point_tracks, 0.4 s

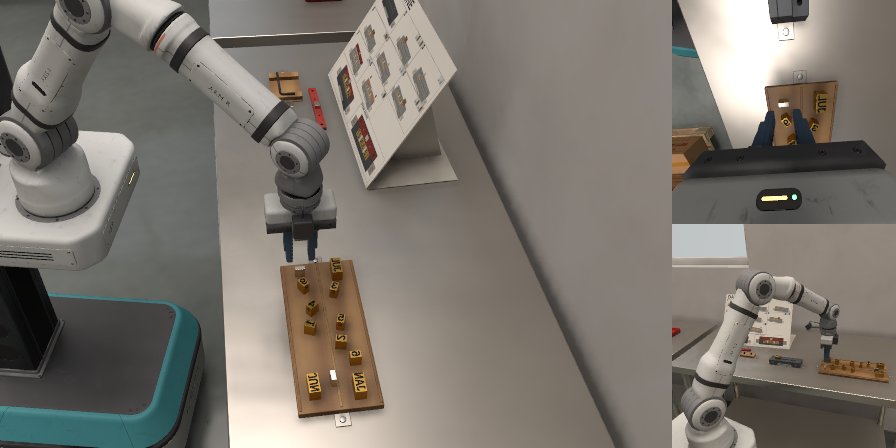R -60 48 1210, -3 71 70, 99 -8 13, 26. Base. Camera 955, 3 -72 -70
0: (299.1, 199.1, 1.127)
1: (285.6, 252.9, 1.207)
2: (312.7, 250.5, 1.213)
base: (0.000, 0.000, 0.000)

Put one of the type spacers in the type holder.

0: (299.3, 202.8, 1.130)
1: (285.9, 256.4, 1.210)
2: (313.0, 254.0, 1.216)
